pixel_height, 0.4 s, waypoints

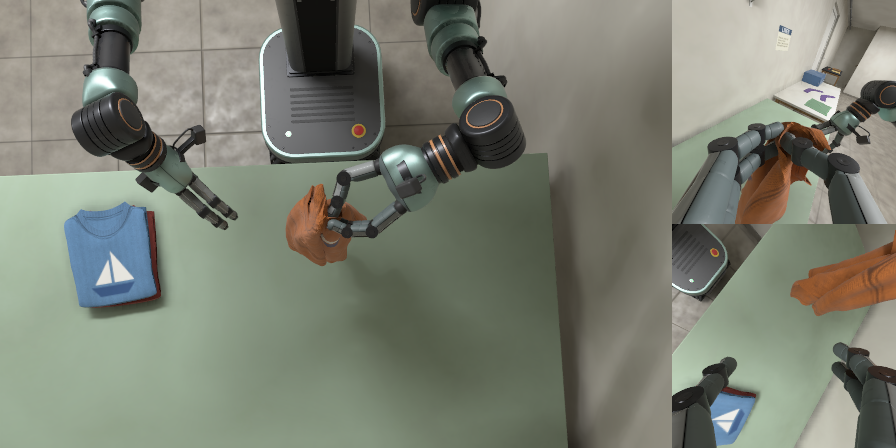R -217 913 104, 37 87 -32, 60 -49 -63, 106, tips 0 -62 147, 12 61 147, -12 61 147. L 3 733 58, -85 30 -43, -49 -18 85, 0, tips 0 4 142, 12 -8 145, -12 -9 145. Base. Camera 1215, 1 100 6, 100 -1 0

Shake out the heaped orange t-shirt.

R212191313494529482485t500511500i500491500m500491500 L334214482t500483490i500514493m500516493 B500500500
